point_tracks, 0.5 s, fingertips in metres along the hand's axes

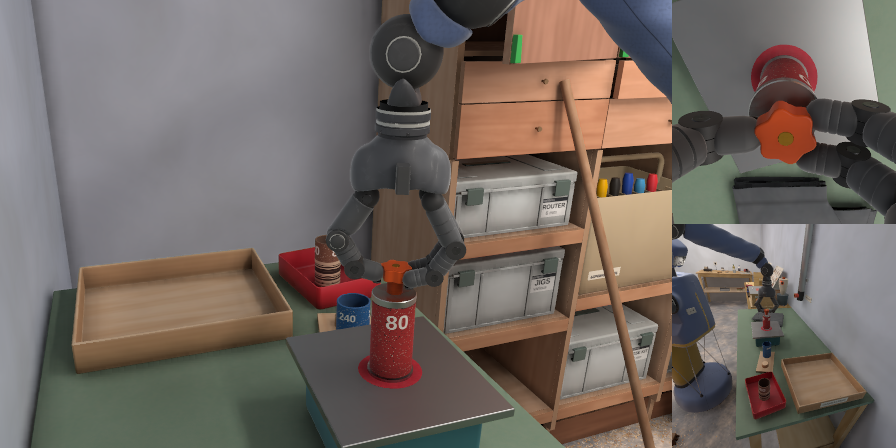R 70 68 714, -1 94 34, 100 3 -4, 23, tips 0 -25 158, 15 22 160, -15 18 159. Camera 1338, 2 -94 -34
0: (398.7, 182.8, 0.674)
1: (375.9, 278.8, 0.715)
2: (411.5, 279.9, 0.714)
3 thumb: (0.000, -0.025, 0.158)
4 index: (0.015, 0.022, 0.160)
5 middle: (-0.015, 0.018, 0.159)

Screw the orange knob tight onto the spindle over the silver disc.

0: (399.9, 182.2, 0.674)
1: (383.0, 277.0, 0.718)
2: (405.9, 280.5, 0.710)
3 thumb: (0.000, -0.008, 0.149)
4 index: (0.015, 0.008, 0.153)
5 middle: (-0.015, 0.008, 0.153)
